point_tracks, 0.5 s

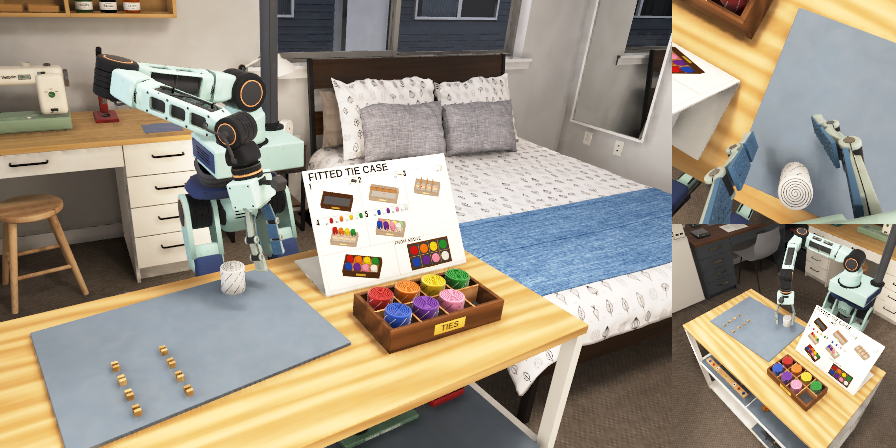R -148 67 1200, 20 92 33, -31 38 -87, 76. Base. Camera 1474, 4 -91 -42
0: (254.7, 202.8, 1.160)
1: (276.9, 244.6, 1.242)
2: (258.6, 263.3, 1.159)
base: (0.000, 0.000, 0.000)

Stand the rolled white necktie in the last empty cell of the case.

0: (214.5, 200.5, 1.201)
1: (239.8, 240.8, 1.282)
2: (219.8, 258.8, 1.199)
